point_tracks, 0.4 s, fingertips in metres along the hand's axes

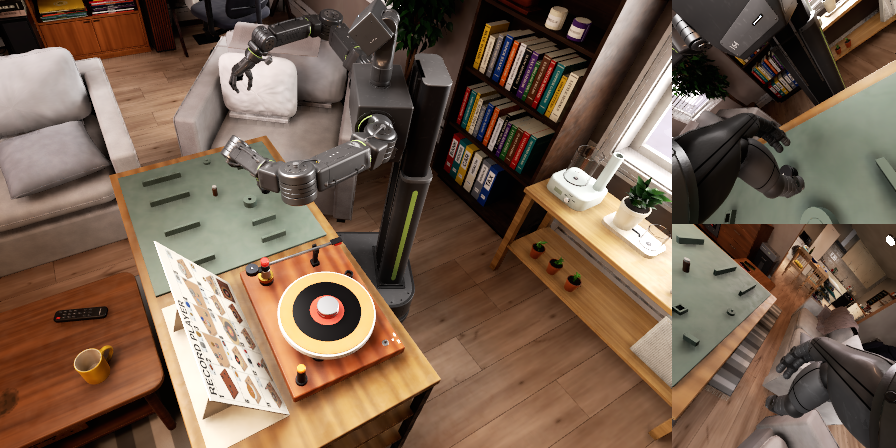R -355 -516 1680, -6 68 73, -92 24 -30, 31, tips 13 18 105, 20 61 105, 6 61 106, -8 34 56, -18 32 50. L -226 -135 1467, -5 69 72, -71 48 -51, 42, tips 13 -12 104, 20 -67 105, 5 -66 106, -8 -34 55, -17 -33 50. Base. Camera 1067, 6 -69 -73
0: (238.8, 57.5, 1.593)
1: (248.4, 86.6, 1.688)
2: (235.3, 88.6, 1.673)
3 thumb: (0.013, 0.018, 0.105)
4 index: (0.020, 0.061, 0.105)
5 middle: (0.006, 0.061, 0.106)
6 ring: (-0.008, 0.034, 0.056)
7 little: (-0.018, 0.032, 0.050)
10: (264.9, 153.4, 1.380)
11: (259.7, 186.4, 1.451)
12: (274.4, 178.3, 1.483)
13 thumb: (0.013, -0.012, 0.104)
14 index: (0.020, -0.067, 0.105)
15 middle: (0.005, -0.066, 0.106)
16 ring: (-0.008, -0.034, 0.055)
17 little: (-0.017, -0.033, 0.050)
base: (0.000, 0.000, 0.000)

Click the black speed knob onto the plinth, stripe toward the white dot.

0: (238.9, 57.5, 1.593)
1: (248.5, 86.6, 1.688)
2: (235.3, 88.6, 1.673)
7 little: (-0.018, 0.033, 0.049)
10: (262.1, 151.4, 1.424)
11: (255.6, 182.3, 1.499)
12: (272.2, 176.9, 1.523)
